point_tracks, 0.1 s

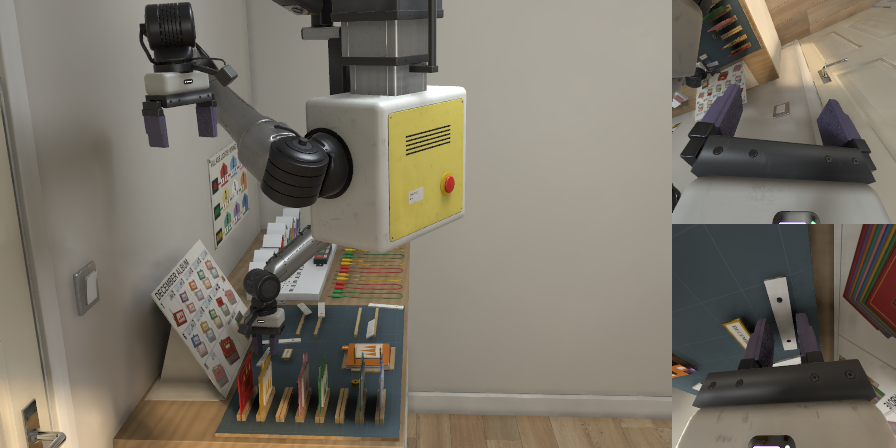R -179 320 1907, 4 96 27, -98 -2 21, 30. L -252 -148 1227, 7 96 27, -62 25 -74, 94. Base. Camera 855, -3 -96 -27
0: (262.3, 303.9, 1.875)
1: (274.7, 348.0, 1.902)
2: (255.9, 346.9, 1.913)
10: (173.7, 59.6, 1.196)
11: (155.1, 139.3, 1.185)
12: (208.5, 128.4, 1.270)
base: (0.000, 0.000, 0.000)

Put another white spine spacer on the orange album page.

0: (262.3, 307.9, 1.878)
1: (274.5, 351.8, 1.906)
2: (256.0, 350.7, 1.916)
10: (173.7, 59.6, 1.195)
11: (155.1, 139.4, 1.185)
12: (208.5, 128.4, 1.270)
